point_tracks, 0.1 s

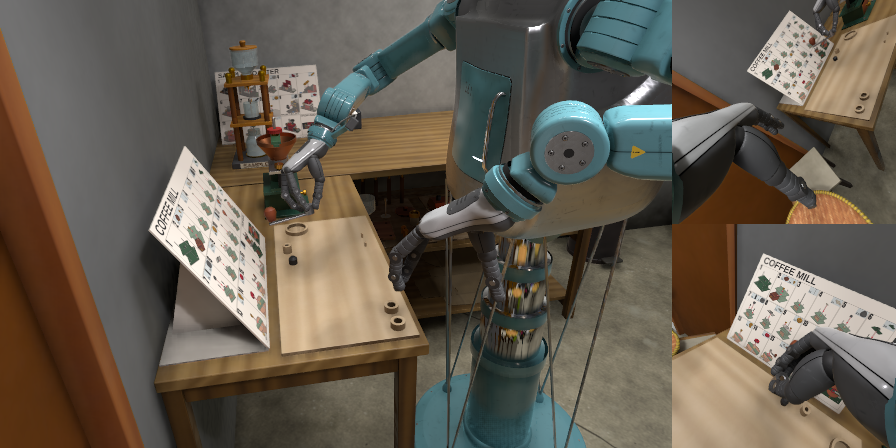R -60 -40 1013, 18 98 7, -95 19 -25, 9, tips 16 32 124, 24 51 124, 5 60 125. L 139 75 598, 5 89 45, 93 12 -34, 96, tips 15 12 123, 21 -106 124, 4 -106 125. Base. Camera 588, -5 -89 -46
0: (296.1, 147.2, 1.004)
1: (313.1, 202.7, 1.016)
2: (299.9, 205.2, 1.009)
3: (0.016, 0.032, 0.124)
4: (0.024, 0.051, 0.124)
5: (0.005, 0.060, 0.125)
10: (453.3, 195.0, 0.544)
11: (496.3, 291.6, 0.578)
12: (401.5, 276.2, 0.618)
13: (0.015, 0.012, 0.123)
14: (0.021, -0.106, 0.124)
15: (0.004, -0.106, 0.125)
base: (0.000, 0.000, 0.000)

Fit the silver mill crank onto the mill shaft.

0: (290.2, 133.3, 1.025)
1: (301.6, 189.0, 1.034)
2: (292.3, 190.0, 1.032)
3: (0.016, 0.052, 0.117)
4: (0.021, 0.043, 0.121)
5: (0.005, 0.045, 0.118)
10: (453.2, 195.0, 0.544)
11: (496.2, 291.6, 0.578)
12: (401.5, 276.3, 0.618)
